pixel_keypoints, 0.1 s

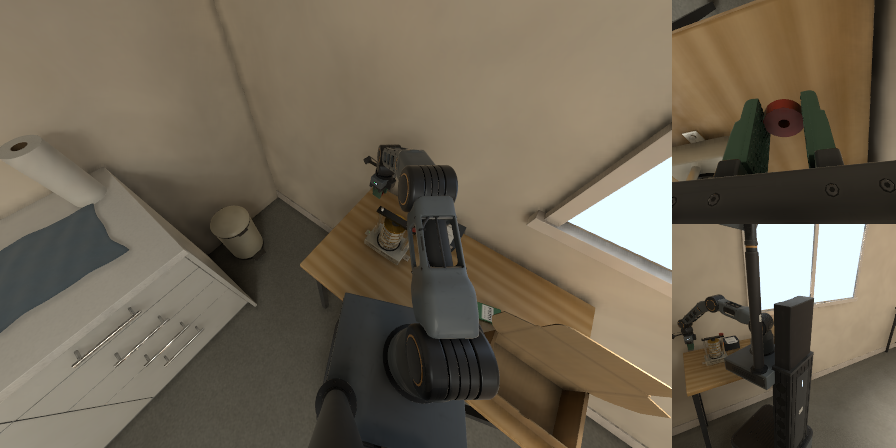R 181 -133 921, 0 54 84, 71 -60 38, 28. Base. Head 13 58. Camera 782, 0 -53 -85

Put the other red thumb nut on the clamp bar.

R550411436543451443545442443 B500500500
